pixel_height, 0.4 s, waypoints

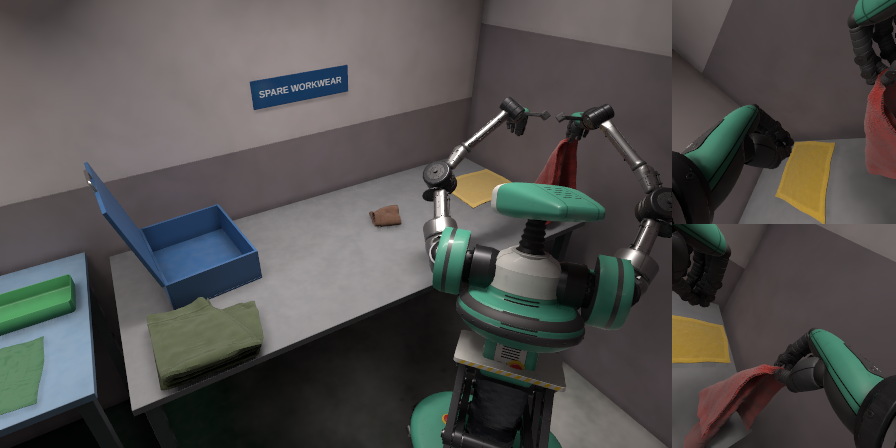R 815 640 1486, 9 93 37, 20 -38 90, 0, tips 16 40 124, 22 54 127, 5 52 124, -13 47 122, -27 48 109. L 659 641 1558, 19 93 33, -47 38 -80, 0, tips 14 -43 123, 22 -51 126, 4 -50 126, -12 -51 122, -27 -53 110. Base. Camera 1003, -2 55 84, 100 4 0

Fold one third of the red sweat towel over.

R570137363500501500500t503531484i497479491m500494497r500501500l500501500 L519131363t501499499i500502500m500500499r500500500l500500500 B500500500
